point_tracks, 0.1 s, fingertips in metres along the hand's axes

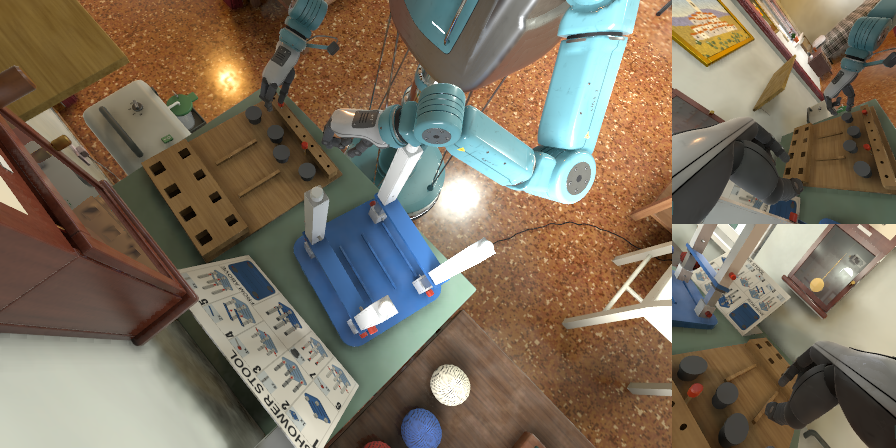R -151 -302 945, -22 53 82, -55 63 -56, 16, tips 15 25 124, 15 68 125, 6 44 74. L 10 -144 717, -23 30 93, 94 32 13, 16, tips 15 -25 124, 16 -69 126, 6 -44 74. Base. Camera 1732, 7 -32 -95
0: (279.4, 59.2, 0.847)
1: (278.9, 98.5, 0.955)
2: (269.7, 105.1, 0.935)
3 thumb: (0.015, 0.025, 0.124)
4 index: (0.015, 0.068, 0.125)
5 middle: (0.006, 0.044, 0.074)
10: (358.4, 110.2, 0.606)
11: (349.1, 149.9, 0.719)
12: (331.2, 143.2, 0.715)
13 thumb: (0.015, -0.025, 0.124)
14 index: (0.016, -0.069, 0.126)
15 middle: (0.006, -0.044, 0.074)
base: (0.000, 0.000, 0.000)

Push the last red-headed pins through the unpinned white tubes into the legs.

0: (279.8, 60.1, 0.846)
1: (279.2, 99.2, 0.955)
2: (270.1, 105.8, 0.935)
5 middle: (0.006, 0.043, 0.074)
10: (359.1, 112.1, 0.606)
11: (349.6, 151.3, 0.720)
12: (331.8, 144.6, 0.715)
14 index: (0.015, -0.069, 0.126)
base: (-0.009, -0.029, -0.028)
